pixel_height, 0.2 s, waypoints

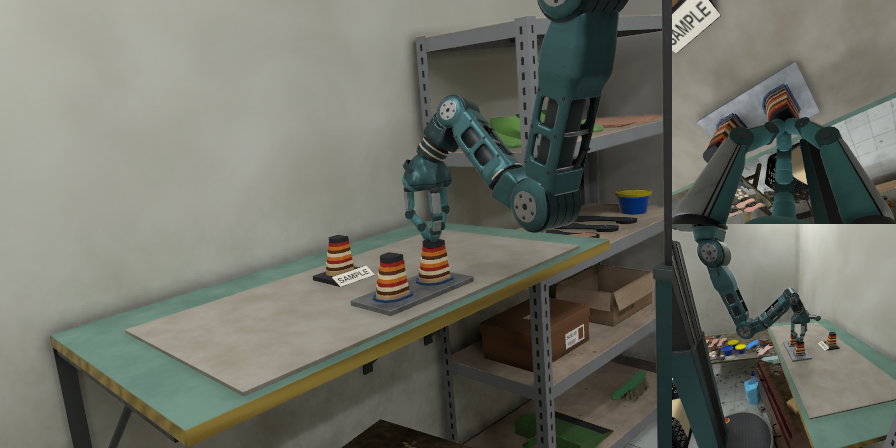R 162 293 1273, 0 100 0, 94 0 -34, 0, tips 0 -7 154, 8 5 154, -8 5 154. Base. Camera 409, -2 20 98, 99 11 0

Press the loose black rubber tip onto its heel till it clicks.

R431234112500500500499t500516491i481489487m519489487 B500500500
